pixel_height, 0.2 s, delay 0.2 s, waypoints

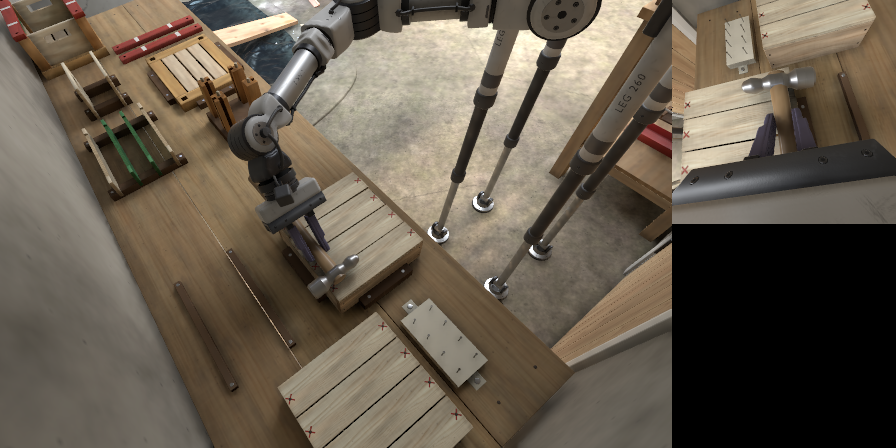R -78 595 330, 39 75 -53, -80 0 -59, 24. Base. Camera 686, -6 84 54, 100 7 0

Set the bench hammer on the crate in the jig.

R316250085499501500476 B500500500
